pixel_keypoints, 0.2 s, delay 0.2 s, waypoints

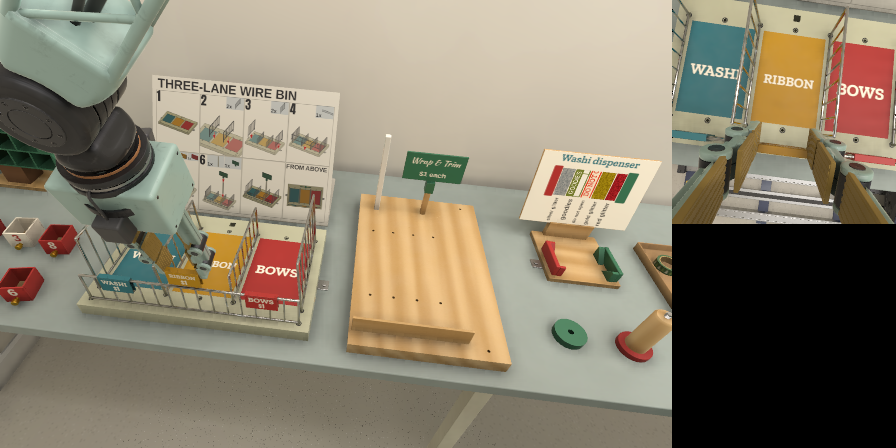R -248 60 622, -2 52 85, 99 11 -4, 55. Camera 603, 6 -73 -68

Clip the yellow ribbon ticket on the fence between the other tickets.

R321510523329562519368568520
